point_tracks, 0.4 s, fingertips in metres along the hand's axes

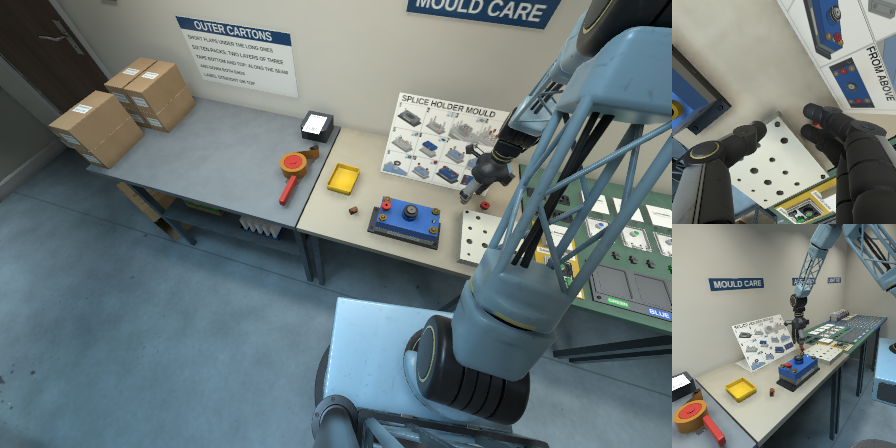R 475 -103 897, 1 51 86, 84 -47 27, 46, tips 0 -36 176, 30 33 178, 0 33 178, -30 122 159. Base. Camera 788, 0 -52 -86
0: (489.8, 169.5, 0.793)
1: (465.5, 197.5, 0.888)
2: (478.9, 189.2, 0.905)
3 thumb: (0.000, -0.036, 0.176)
4 index: (0.030, 0.033, 0.178)
5 middle: (0.000, 0.033, 0.178)
6 ring: (-0.030, 0.122, 0.159)
base: (0.000, 0.000, 0.000)

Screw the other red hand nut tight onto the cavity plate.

0: (508.2, 174.9, 0.833)
1: (481.5, 198.9, 0.934)
2: (498.2, 195.3, 0.940)
6 ring: (-0.030, 0.126, 0.156)
